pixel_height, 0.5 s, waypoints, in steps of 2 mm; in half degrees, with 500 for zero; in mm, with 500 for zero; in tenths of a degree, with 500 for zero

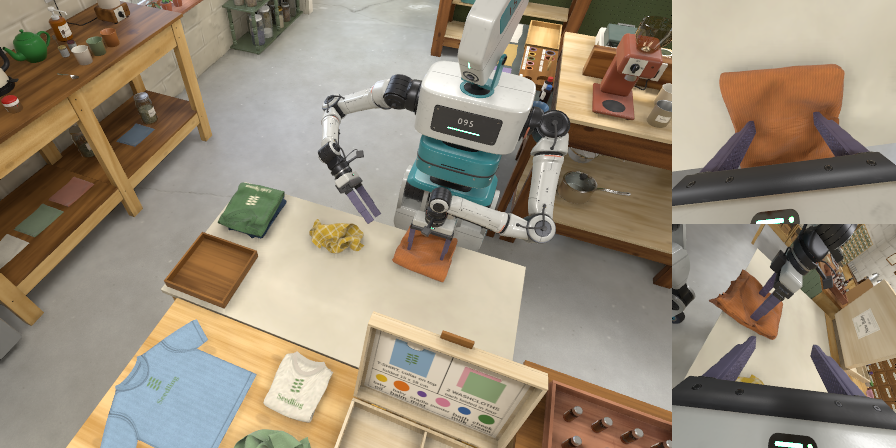R 125 1071 938, 57 53 -63, -31 -58 -76, 100. L 317 1195 883, -1 100 0, -93 0 38, 105. Base. Camera 2018, 0 76 64, 100 0 0

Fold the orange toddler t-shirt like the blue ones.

R372215473 L427245411501500500501 B500500500
